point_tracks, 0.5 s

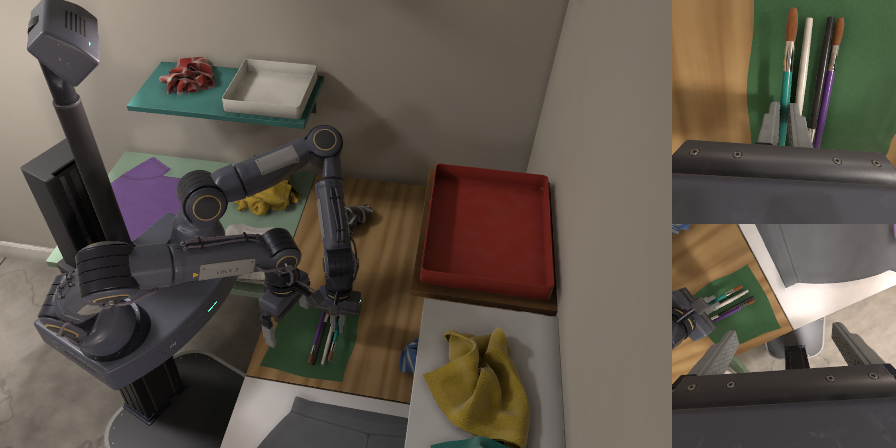R -104 211 1348, 2 72 70, -55 59 -59, 110. L 5 275 1669, -1 80 60, -98 -14 17, 10. Base. Camera 2154, -2 -71 -70
0: (282.8, 284.8, 1.265)
1: (304.5, 300.8, 1.387)
2: (268.6, 341.9, 1.310)
10: (337.7, 292.8, 1.597)
11: (331.5, 324.9, 1.671)
12: (342.4, 326.8, 1.666)
base: (0.000, 0.000, 0.000)

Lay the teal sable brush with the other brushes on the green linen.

0: (282.7, 284.7, 1.265)
1: (304.5, 300.6, 1.387)
2: (268.6, 341.8, 1.310)
10: (337.4, 298.2, 1.612)
11: (331.7, 329.9, 1.686)
12: (341.6, 331.6, 1.681)
